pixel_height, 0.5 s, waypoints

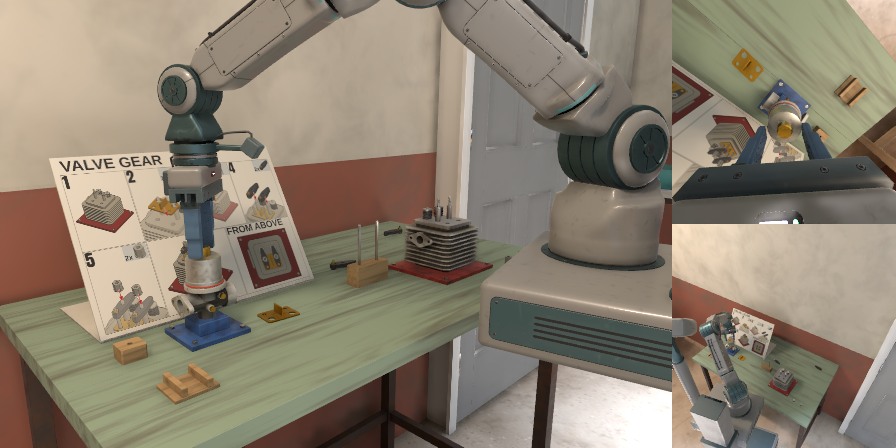R -203 195 750, 1 100 0, -3 0 -100, 50. Base. Camera 336, 0 21 98, 100 0 0

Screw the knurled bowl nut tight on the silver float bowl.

R199221176500500500500 B500500500
